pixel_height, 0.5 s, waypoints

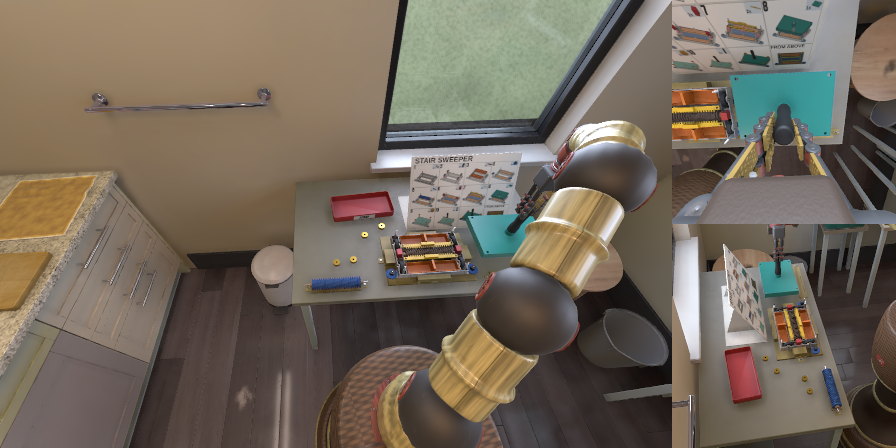R 634 723 598, -1 100 0, 100 1 6, 27. Base. Camera 951, 0 80 60, 100 0 0

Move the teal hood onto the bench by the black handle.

R523221158500500499489 B500500500
